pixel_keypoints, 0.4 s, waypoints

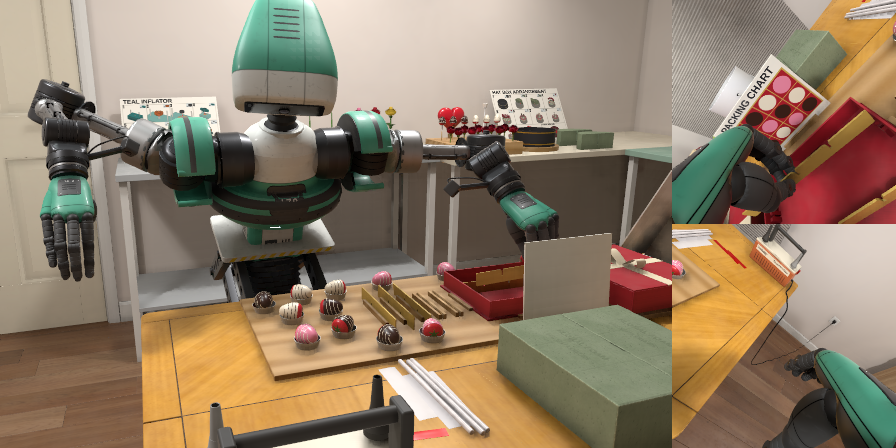R -406 58 978, 1 97 26, 34 24 -91, 96, tips 15 -12 123, 21 106 124, 4 106 125, -13 107 122, -28 104 102. L 368 76 1110, 26 95 18, -28 -10 96, 0, tips 14 -40 124, 24 -53 125, 6 -53 126, -10 -43 56, -22 -42 51. Base. Camera 435, -1 -97 -25

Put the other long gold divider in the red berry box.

R243444500 L682475499692565501699568501t502490497i499506498m500506497r500500500l501501501
